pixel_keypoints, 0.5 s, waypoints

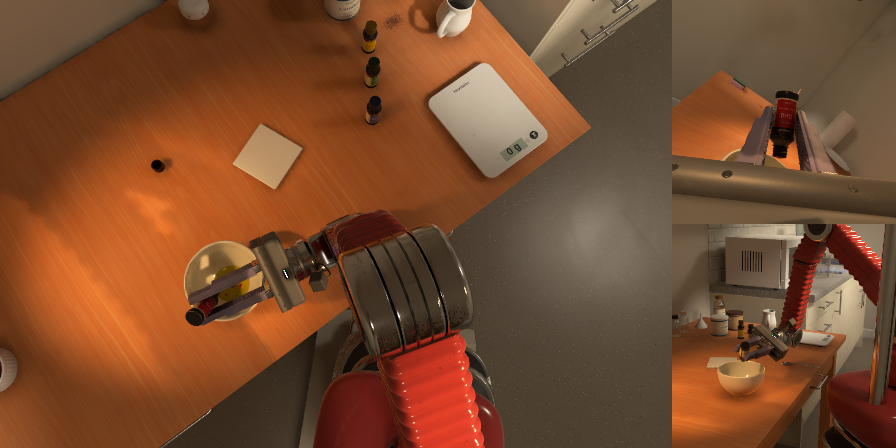R -227 141 838, -90 41 -13, -35 -88 -33, 30. Camera 1008, 1 -21 -98

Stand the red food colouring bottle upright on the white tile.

R428562509369624495358587510
